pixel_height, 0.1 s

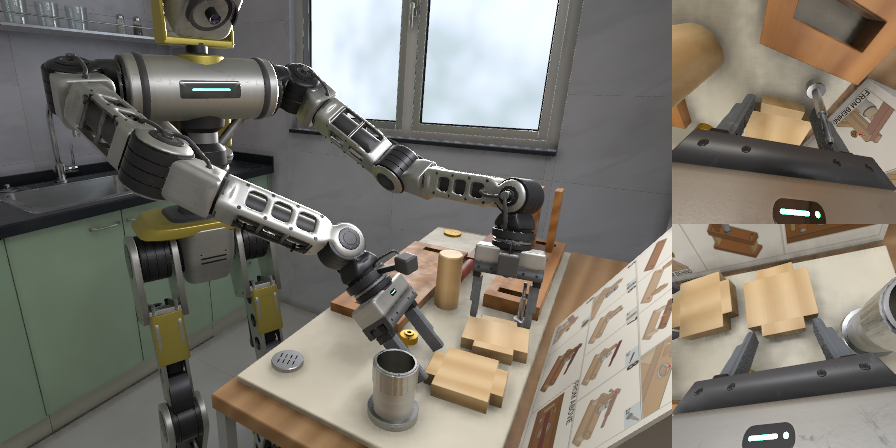R 139 386 545, 62 71 -33, -47 0 -89, 77. L 293 384 666, -9 98 -19, 91 0 -42, 77. Camera 421, 0 31 95, 100 -1 0

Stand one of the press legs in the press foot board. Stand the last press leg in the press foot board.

R429361028500500500500 L498319027
